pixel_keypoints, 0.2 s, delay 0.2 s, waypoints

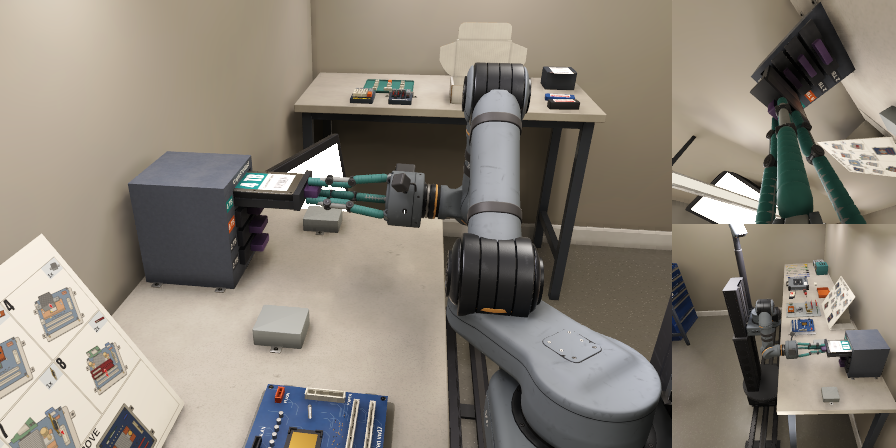R -39 -60 1057, -99 -9 13, -2 89 46, 23. Base. Camera 592, -1 -89 -45

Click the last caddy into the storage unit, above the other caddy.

R505457510443436511442460507 B500499500
